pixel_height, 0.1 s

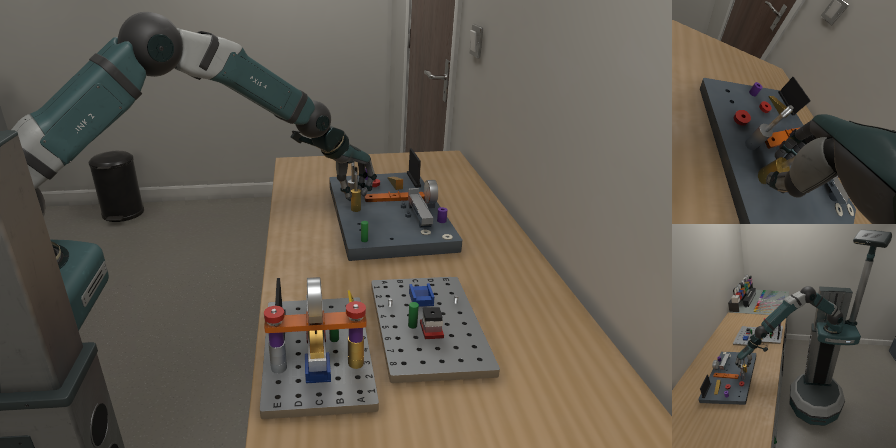R 35 518 1156, 3 100 2, 81 -4 59, 21, tips 15 29 124, 21 64 125, 4 66 125. Base. Camera 596, -1 46 89, 100 2 0

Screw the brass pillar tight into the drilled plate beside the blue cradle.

R354190079500500500482t501512496i500493497m500496498 B500500500
